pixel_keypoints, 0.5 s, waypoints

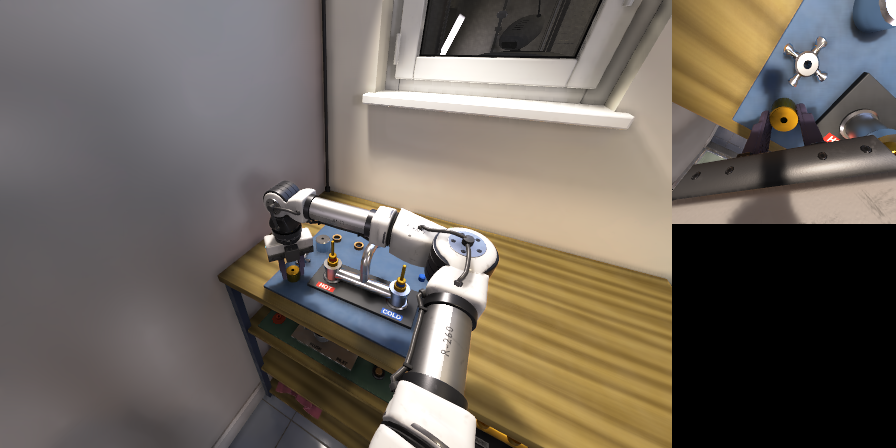R -116 128 677, 0 82 58, 94 -20 28, 35. Base. Camera 527, 0 -82 -58

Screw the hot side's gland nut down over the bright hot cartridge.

R450501469452559479459555466 B500500500
